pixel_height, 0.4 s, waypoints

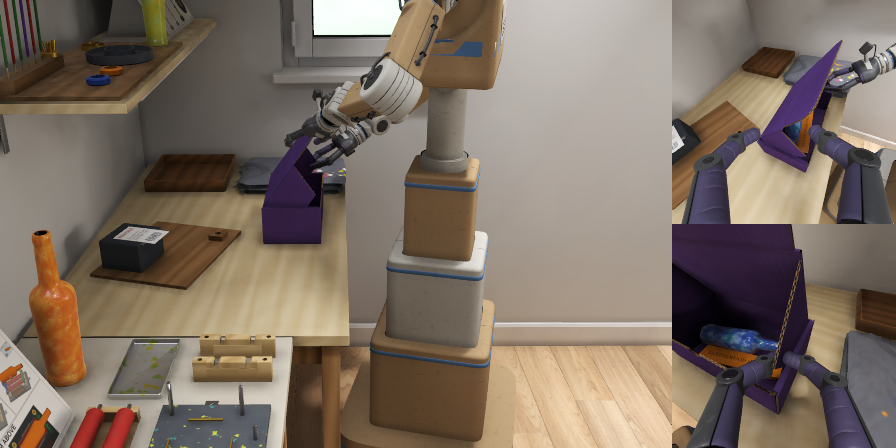R -72 701 2054, -81 45 -37, -41 2 91, 0, tips 0 -9 146, 0 6 144. L -82 540 1758, -40 57 72, 89 5 46, 56, tips 0 37 146, 0 -36 147. Base. Camera 833, 0 40 92, 100 1 0

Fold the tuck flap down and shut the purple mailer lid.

R312165130500498499500t500522487i500483493 L294124320493529497501t500499500i500500501 B500500500
